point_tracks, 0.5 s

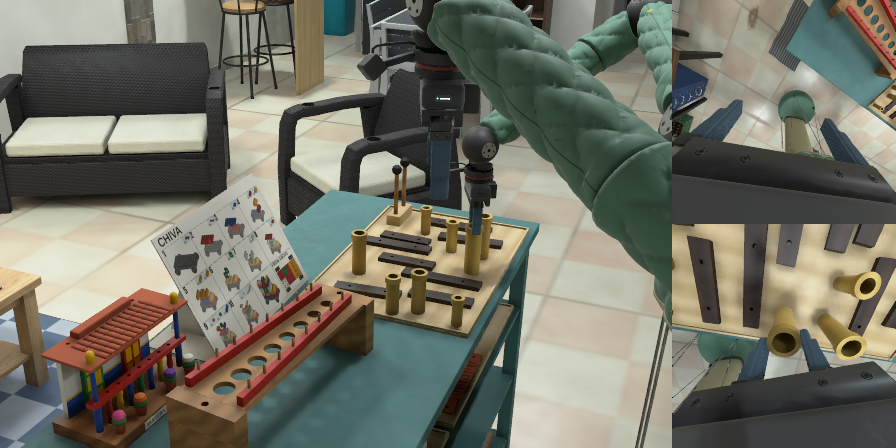R 342 3 2107, 0 91 41, 1 -41 91, 44. L 124 -65 1046, 0 91 40, 7 -40 91, 110. Base. Camera 1003, 0 -91 -41
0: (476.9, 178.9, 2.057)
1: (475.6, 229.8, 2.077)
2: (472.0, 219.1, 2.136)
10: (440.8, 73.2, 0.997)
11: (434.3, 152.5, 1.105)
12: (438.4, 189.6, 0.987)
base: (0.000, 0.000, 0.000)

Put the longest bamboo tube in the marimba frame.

0: (471.9, 146.9, 1.994)
1: (471.5, 198.9, 2.019)
2: (465.9, 190.3, 2.068)
10: (441.5, 73.2, 0.997)
11: (435.0, 152.6, 1.104)
12: (439.1, 189.6, 0.986)
